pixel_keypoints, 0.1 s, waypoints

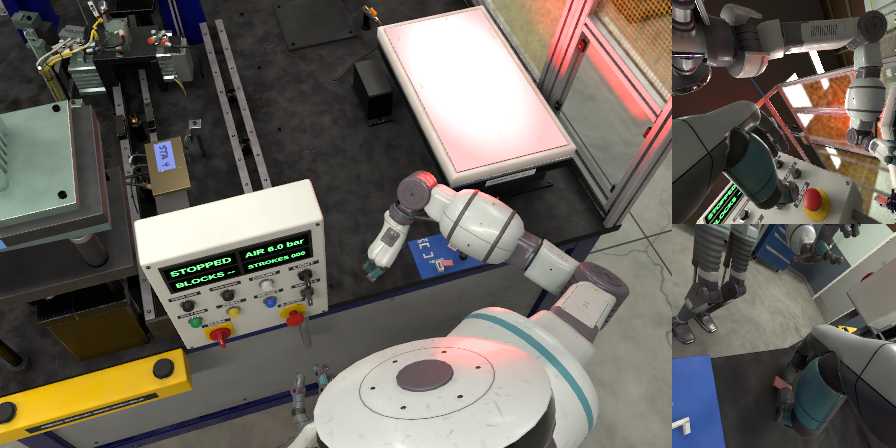R 106 107 1605, -18 42 89, -55 71 -44, 1, tips 24 42 133, 27 73 135, 9 54 85. L -51 313 1267, -9 -90 42, -64 37 67, 50, tips 21 -23 153, 30 -93 154, 6 -93 154. Base. Camera 1413, -1 -54 -84

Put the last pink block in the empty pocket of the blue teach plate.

R552528488542552488539557490t500503499i501498499m500500499 L479820500463734502486722498t500500500i500500500m500500500 B500500500
